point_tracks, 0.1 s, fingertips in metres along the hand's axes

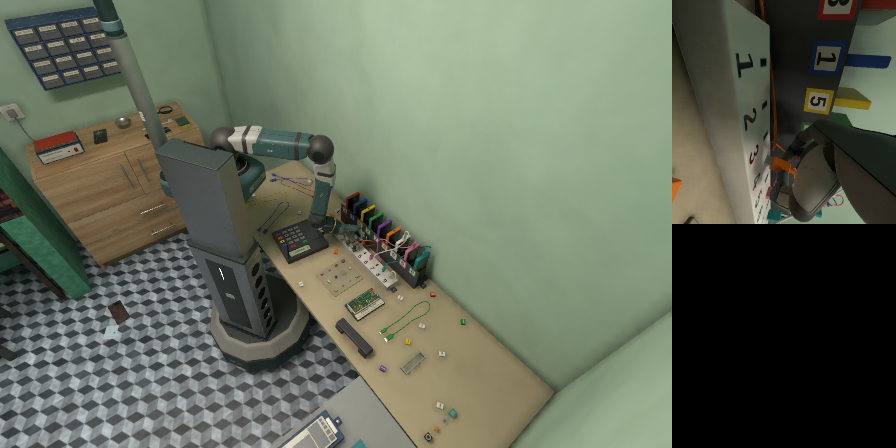R 114 101 1553, 53 85 4, 79 -51 34, 3, tips 16 35 106, 19 60 108, 6 45 63. Base. Camera 1249, 1 -69 -73
0: (346.5, 222.9, 1.548)
1: (358.8, 247.4, 1.549)
2: (362.8, 244.6, 1.557)
3 thumb: (0.016, 0.035, 0.106)
4 index: (0.019, 0.060, 0.108)
5 middle: (0.006, 0.045, 0.063)
base: (0.000, 0.000, 0.000)

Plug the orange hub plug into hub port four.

0: (346.0, 222.5, 1.550)
1: (358.7, 246.7, 1.552)
2: (362.2, 244.3, 1.559)
3 thumb: (0.017, 0.041, 0.103)
4 index: (0.020, 0.053, 0.104)
